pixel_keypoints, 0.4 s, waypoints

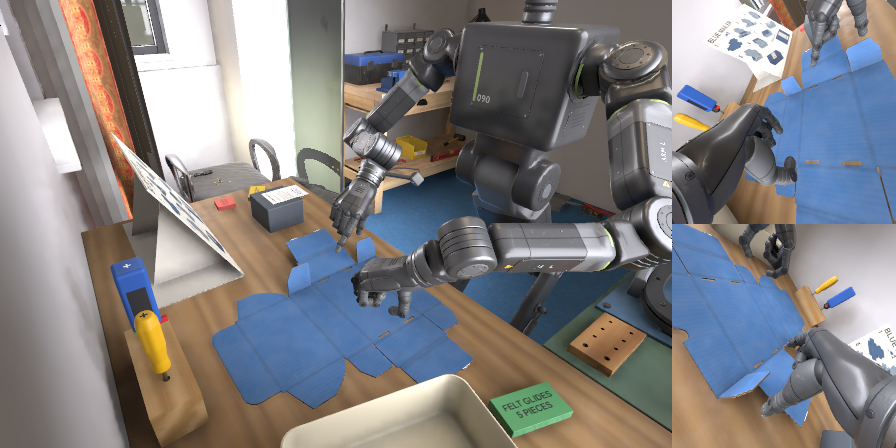R 31 35 885, -23 86 46, -45 32 -83, 71, tips 16 -12 123, 15 105 124, 6 44 74, -10 40 66, -21 39 60. L 76 150 684, -12 82 56, 87 35 -33, 25, tips 16 -19 113, 16 -75 113, 6 -43 73, -10 -40 66, -21 -39 59. Base. Camera 553, 0 -86 -51

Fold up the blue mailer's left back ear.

R522461449516517461510549445t500500500i500500500m500500499r500500500l500500500 L556598395549682410529664410t500503495i500497495m500500501r500500501l501500500 B500500500
